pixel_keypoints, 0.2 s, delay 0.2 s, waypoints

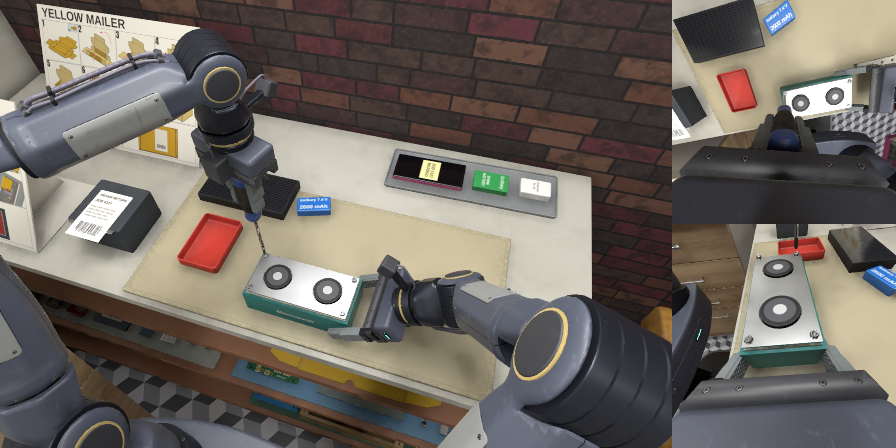R 16 146 793, -75 17 64, 32 -75 57, 90. L -134 -39 691, 4 61 79, 81 45 -38, 29. Base. Camera 1542, -4 -61 -79

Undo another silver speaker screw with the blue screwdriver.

R565618502498662505516588498 L395378512416471517408460504 B500500500
